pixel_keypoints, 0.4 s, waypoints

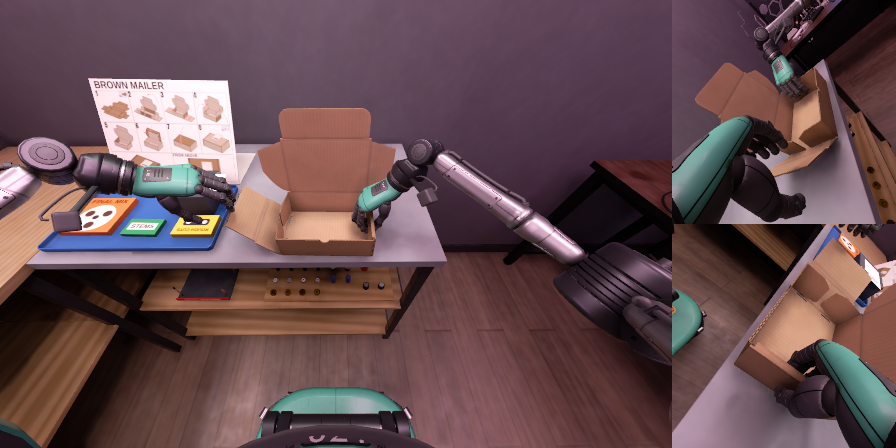R 100 8 584, 14 66 74, -99 8 11, 4, tips 16 49 122, 21 68 125, 5 68 124, -13 68 121, -27 85 110. L -262 -25 478, 21 47 86, -93 38 3, 60, tips 15 -9 124, 21 -84 125, 4 -84 125, -12 -85 122, -28 -87 109. Base. Head 0 41. Camera 1283, 0 -66 -75

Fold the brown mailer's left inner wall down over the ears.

R536451500541503501534504499t501520490i500485496m500492496r501497499l500500500 L302460564348519544377485531t500500500i500500500m500500500r500500500l500500500 B500500500
